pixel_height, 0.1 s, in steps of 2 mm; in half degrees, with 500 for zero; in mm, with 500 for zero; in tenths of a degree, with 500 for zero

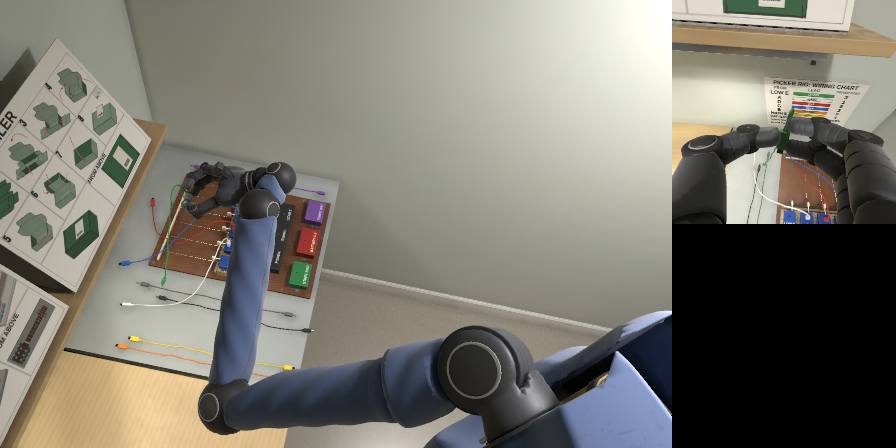R -240 1115 792, -87 48 11, 13 1 99, 6, tips 0 -15 158, 15 13 160, -15 13 160. Base. Camera 1557, 10 83 55, 99 -12 0

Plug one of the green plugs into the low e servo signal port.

R186192222501500500494t500504498i500497499m500496498 B500500500
